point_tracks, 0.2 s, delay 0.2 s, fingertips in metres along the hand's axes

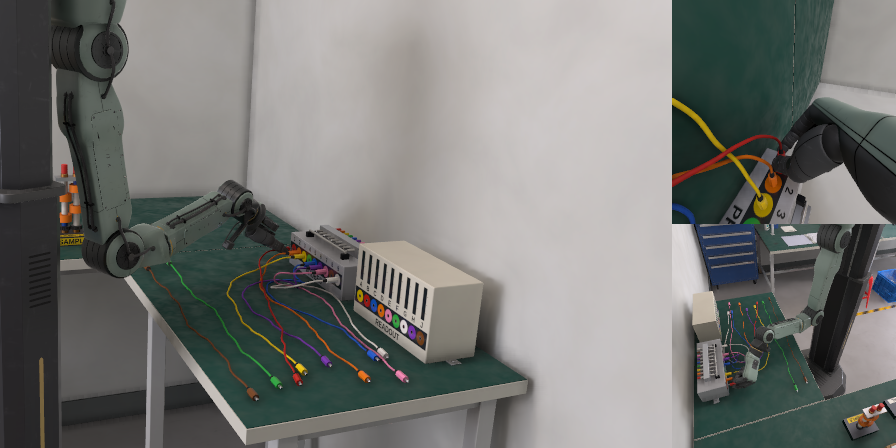R -143 63 2113, 70 54 46, -46 -14 87, 0, tips 21 45 149, 21 70 151, 8 55 75, -14 52 67. Base. Camera 663, 8 -96 -26
0: (244.8, 222.2, 2.058)
1: (281.4, 247.9, 2.104)
2: (278.3, 246.6, 2.122)
3 thumb: (0.021, 0.045, 0.149)
4 index: (0.021, 0.070, 0.151)
5 middle: (0.008, 0.055, 0.075)
6 ring: (-0.014, 0.052, 0.067)
base: (0.000, 0.000, 0.000)

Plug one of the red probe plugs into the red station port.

0: (247.3, 222.4, 2.060)
1: (283.8, 248.1, 2.107)
2: (280.6, 246.8, 2.124)
3 thumb: (0.023, 0.062, 0.143)
4 index: (0.024, 0.055, 0.146)
5 middle: (0.008, 0.055, 0.076)
6 ring: (-0.014, 0.052, 0.068)
